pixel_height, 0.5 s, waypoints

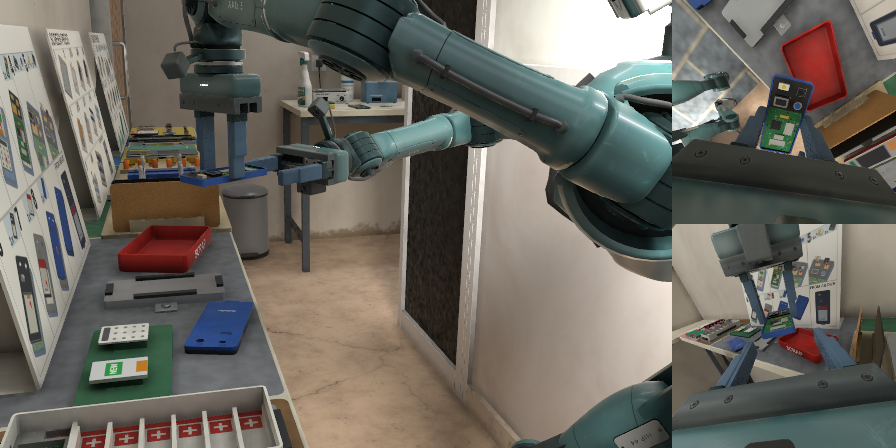R -101 185 954, -68 1 -74, -74 0 68, 80. L -151 163 889, 0 100 -1, -76 0 65, 49. Base. Camera 286, 0 26 96, 100 -1 0

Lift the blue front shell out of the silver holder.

R241176103500497501486 L221165124500500500489 B500500500
